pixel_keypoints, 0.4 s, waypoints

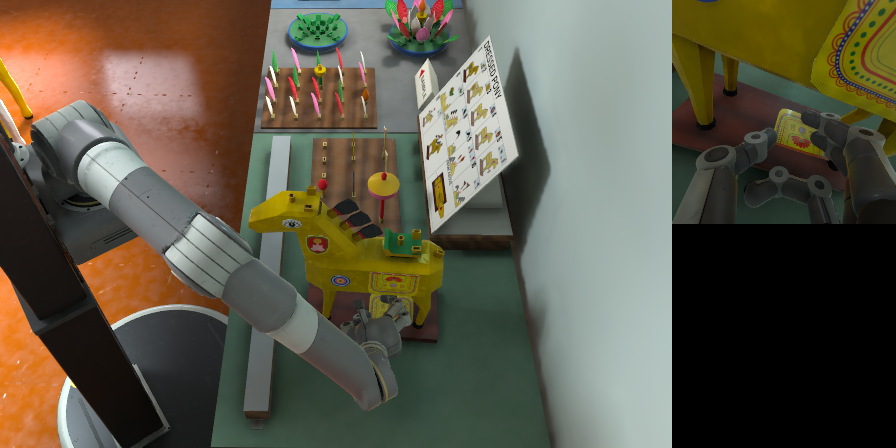R 85 202 1408, 9 -28 95, 96 -23 -15, 44, tips 0 -21 176, 30 30 178, 0 47 179, -30 -26 122. Base. Camera 1266, -1 -63 -78

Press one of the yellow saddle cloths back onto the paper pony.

R537665511522635511553624510t500500500i500500500m500500500r500501497 B500500500
